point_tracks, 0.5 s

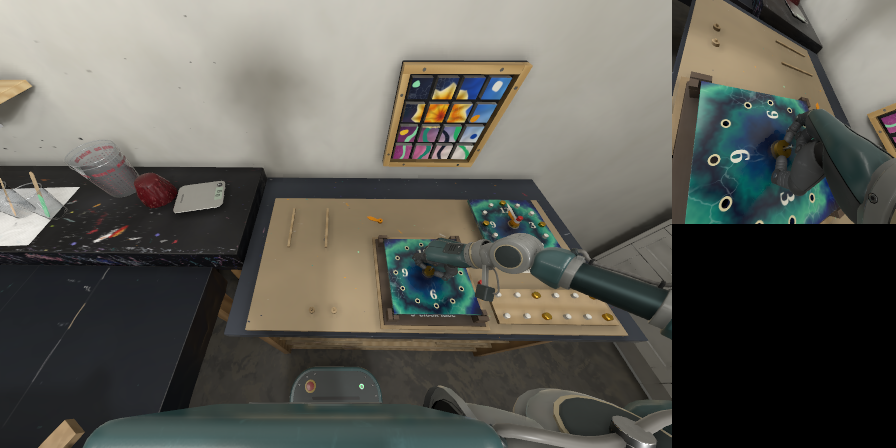R 259 131 624, 1 59 81, -81 -47 35, 11, tips 17 28 106, 19 65 107, 6 45 63, -10 43 56, -22 42 51. Base. Head 0 54. Camera 1441, 0 -59 -81
0: (444.8, 248.7, 0.527)
1: (433.4, 273.0, 0.619)
2: (422.7, 266.9, 0.630)
3: (0.017, 0.028, 0.106)
4: (0.019, 0.065, 0.107)
5: (0.006, 0.045, 0.063)
6: (-0.010, 0.043, 0.056)
7: (-0.022, 0.042, 0.051)
base: (0.000, 0.000, 0.000)
head: (0.002, 0.942)

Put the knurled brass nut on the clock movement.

0: (445.5, 249.3, 0.527)
1: (430.8, 273.7, 0.618)
2: (426.3, 267.6, 0.629)
3: (0.018, 0.041, 0.100)
4: (0.020, 0.051, 0.100)
5: (0.006, 0.044, 0.064)
6: (-0.011, 0.044, 0.056)
7: (-0.021, 0.042, 0.052)
head: (0.001, 0.941)
